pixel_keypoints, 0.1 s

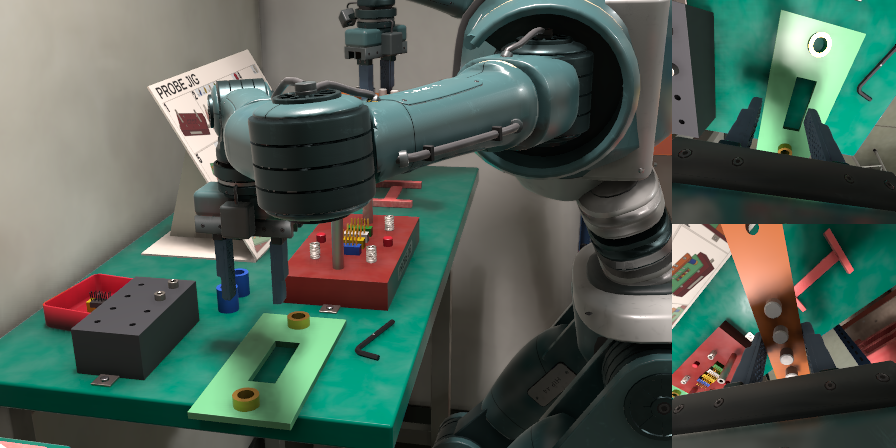R 71 -216 1416, 3 95 32, 68 -26 69, 40. L -94 75 939, 3 95 32, 97 5 -24, 50. Base. Camera 456, -3 -95 -32

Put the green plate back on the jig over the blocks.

R539205500531315502549308498 L401476486437631486379624486 B500500500
